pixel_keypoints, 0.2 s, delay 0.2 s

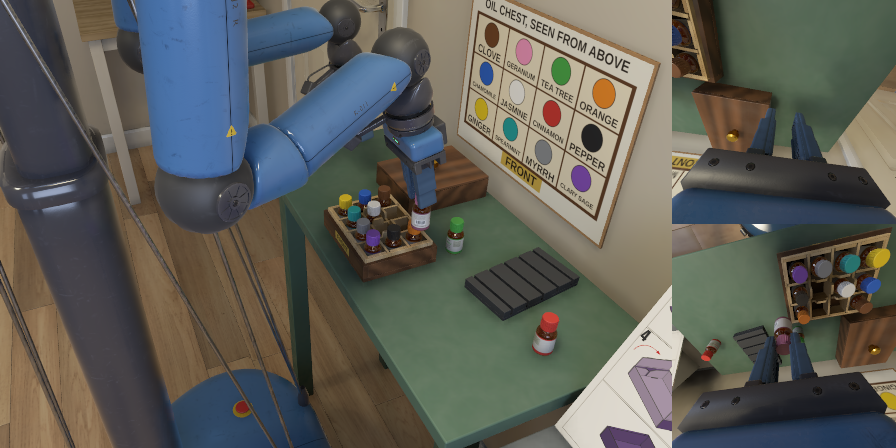R 130 -46 906, 21 75 63, -38 -53 76, 20. L 51 -185 1174, 20 74 64, -39 -54 75, 25. Base. Camera 657, -1 -81 -59

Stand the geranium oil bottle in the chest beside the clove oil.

R548321600562419602557410583 L513277500520351500530366500 B500500500
